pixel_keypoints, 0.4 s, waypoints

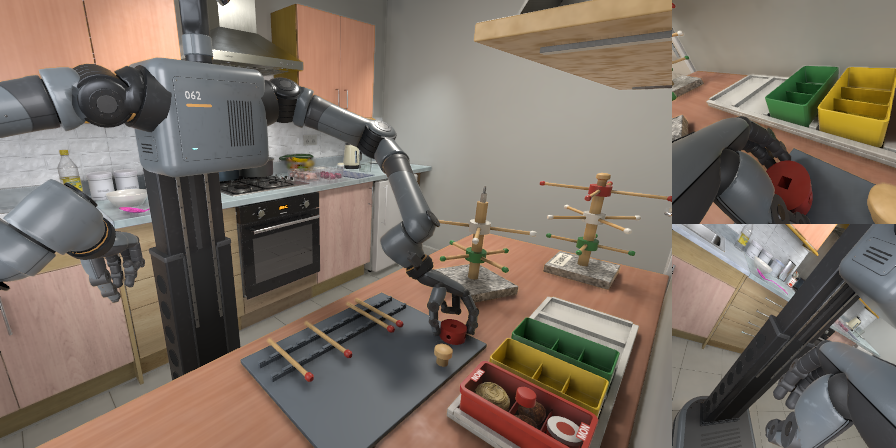R -386 111 602, -3 88 47, -17 -47 86, 22, tips 17 27 123, 25 66 125, 6 66 124, -13 40 66. L 259 229 751, 4 99 -12, -100 3 -9, 57, tips 17 -9 124, 27 -82 125, 6 -83 125, -13 -40 67. Base. Camera 474, 0 -95 -30

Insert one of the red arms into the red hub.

R263503500277604496288580504t500500500i500501500m500499500r500500500 L611571500604653502628651499t500499500i500502500m500506500r500500499 B500500500
